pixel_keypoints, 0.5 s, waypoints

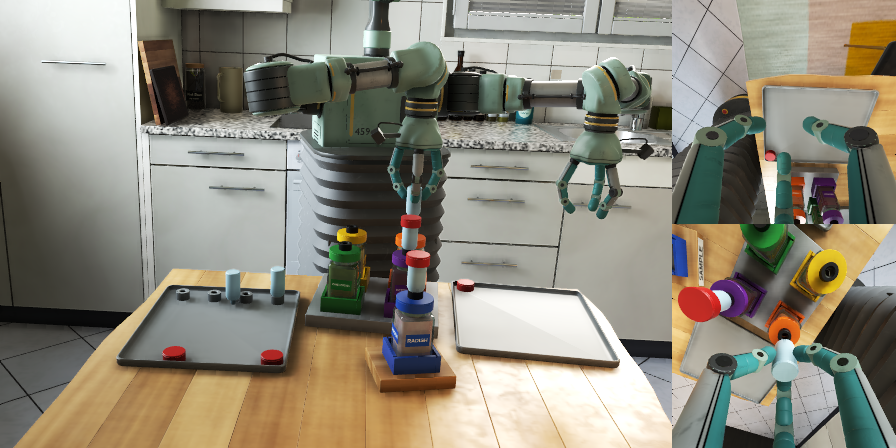R 152 -58 1286, -4 96 28, 9 -27 96, 22, tips 0 -19 146, 18 10 146, -16 9 146. L 491 -32 1297, -4 96 28, 42 27 -87, 49, tips 0 33 146, 28 -16 146, -28 -16 146. Base. Camera 525, 4 -96 -28

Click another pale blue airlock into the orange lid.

R581386507576480513576475501t500520489i473485482m526485482 L759383500764481498736466502t500500500i499500500m500500500 B500500500
